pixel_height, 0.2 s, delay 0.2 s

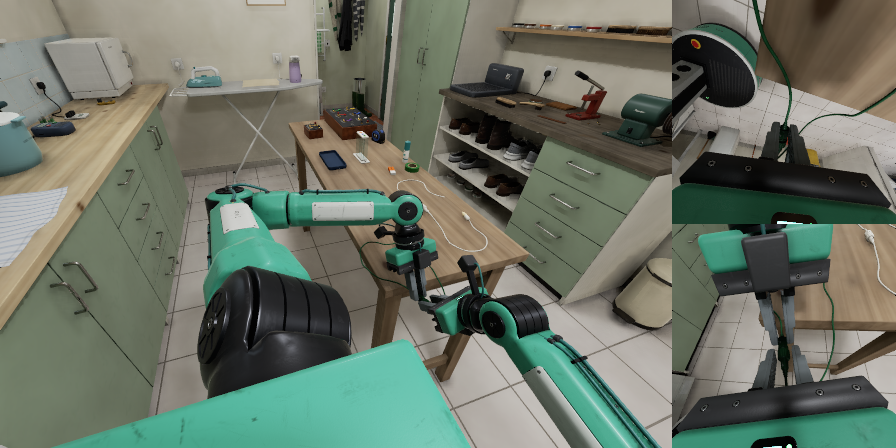R 210 528 407, -32 67 67, 88 -6 48, 23. L 192 535 441, 21 89 -40, 89 -1 46, 13. Camera 566, 0 60 80, 100 0 0

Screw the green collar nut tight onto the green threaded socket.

R426304034548476410500 L417292031500500500487
